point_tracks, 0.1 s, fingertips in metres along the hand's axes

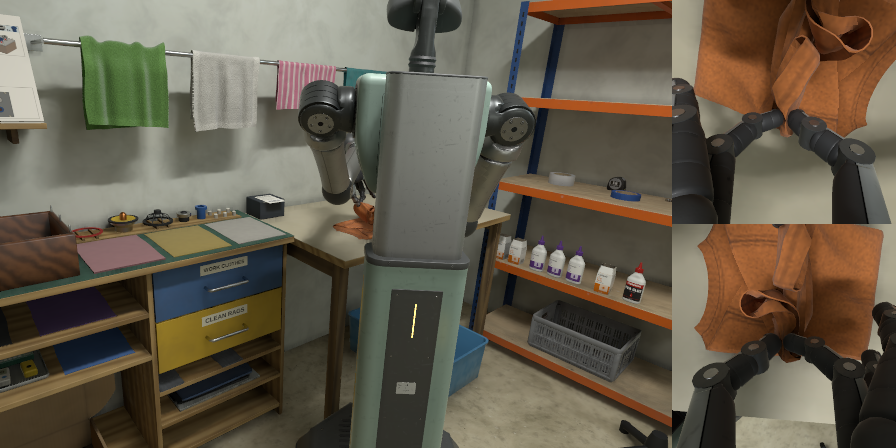R 177 -60 1694, -35 74 58, 59 -31 75, 1, tips 0 -12 144, 23 80 144, 0 7 144, -23 80 144. L 93 -88 1769, 18 94 30, -50 35 -79, 1, tips 0 12 144, 23 -84 143, 0 -7 144, -23 -83 143. Base. Camera 1286, 6 -96 -29
0: (395.3, 182.2, 1.624)
1: (380.4, 208.0, 1.686)
2: (383.2, 206.5, 1.702)
3 thumb: (0.000, -0.012, 0.144)
4 index: (0.023, 0.080, 0.144)
5 middle: (0.000, 0.007, 0.144)
6 ring: (-0.023, 0.080, 0.144)
10: (353.4, 171.3, 1.733)
11: (357.2, 201.7, 1.760)
12: (359.7, 200.0, 1.777)
13 thumb: (0.000, 0.012, 0.144)
14 index: (0.023, -0.084, 0.143)
15 middle: (0.000, -0.007, 0.144)
16 ring: (-0.023, -0.083, 0.143)
base: (0.000, 0.000, 0.000)

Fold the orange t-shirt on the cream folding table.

0: (392.6, 186.1, 1.617)
1: (378.3, 211.6, 1.682)
2: (381.1, 209.9, 1.697)
3 thumb: (0.000, -0.009, 0.142)
4 index: (0.023, 0.079, 0.144)
5 middle: (0.000, 0.003, 0.143)
6 ring: (-0.023, 0.079, 0.144)
10: (350.7, 175.2, 1.726)
11: (355.2, 205.3, 1.757)
12: (357.5, 203.5, 1.773)
13 thumb: (0.000, 0.002, 0.140)
14 index: (0.023, -0.089, 0.139)
15 middle: (0.000, 0.007, 0.138)
16 ring: (-0.023, -0.088, 0.140)
